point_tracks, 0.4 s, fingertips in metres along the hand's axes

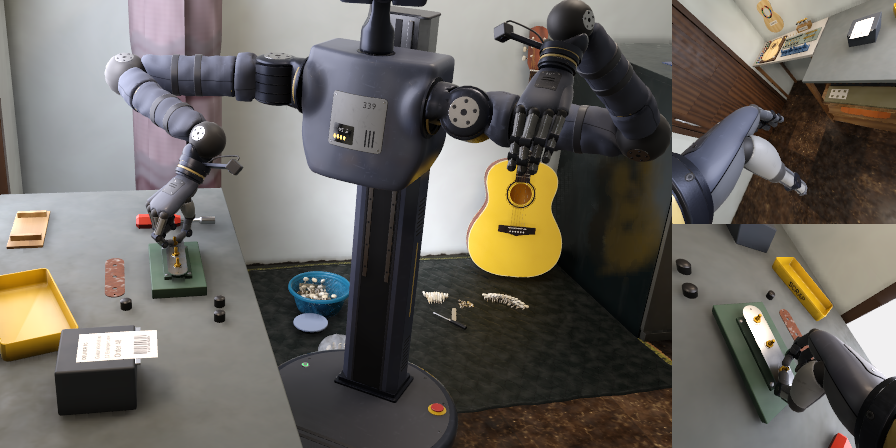R -323 43 1610, -5 92 40, -66 27 -70, 1, tips 17 35 106, 19 57 108, 6 45 62, -10 42 56, -22 42 51. L 300 -110 1281, -6 91 40, 45 -33 83, 96, tips 15 12 123, 21 -106 124, 4 -106 125, -13 -107 122, -28 -104 102. Camera 740, 6 -91 -40
0: (170.7, 188.4, 1.562)
1: (177.1, 243.1, 1.618)
2: (168.5, 246.2, 1.603)
3 thumb: (0.017, 0.035, 0.106)
4 index: (0.019, 0.057, 0.108)
5 middle: (0.006, 0.045, 0.062)
6 ring: (-0.010, 0.042, 0.056)
7 little: (-0.022, 0.042, 0.051)
10: (536.6, 78.9, 1.233)
11: (533.6, 144.3, 1.329)
12: (514.8, 163.5, 1.232)
13 thumb: (0.015, 0.012, 0.123)
14 index: (0.021, -0.106, 0.124)
15 middle: (0.004, -0.106, 0.125)
16 ring: (-0.013, -0.107, 0.122)
17 little: (-0.028, -0.104, 0.102)

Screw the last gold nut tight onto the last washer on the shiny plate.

0: (171.7, 188.7, 1.564)
1: (178.1, 245.1, 1.612)
2: (168.1, 244.4, 1.612)
3 thumb: (0.018, 0.040, 0.104)
4 index: (0.019, 0.052, 0.105)
6 ring: (-0.011, 0.042, 0.056)
7 little: (-0.021, 0.041, 0.051)
10: (537.1, 79.3, 1.232)
11: (534.0, 144.7, 1.328)
12: (515.2, 163.9, 1.232)
